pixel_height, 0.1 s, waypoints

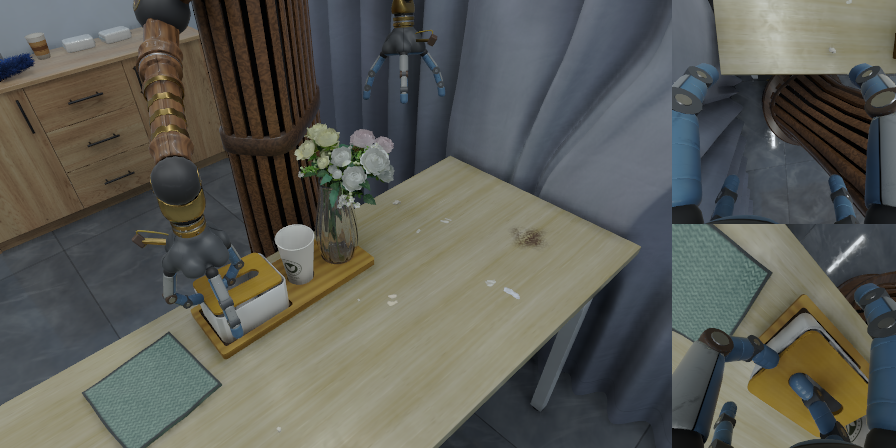R -303 702 642, -3 100 -2, 78 4 62, 25, tips 0 -22 162, 115 0 177, 0 23 163, -115 0 177. L 166 583 1312, 0 96 -29, -11 -29 -95, 195, tips 0 110 179, 110 0 179, 0 -110 179, -110 0 179. Base. Camera 806, -4 63 77, 100 6 0

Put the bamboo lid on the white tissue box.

R210297098500500500486t500507496i500500500m500484488r500500500 L403092223502500500500 B500500500
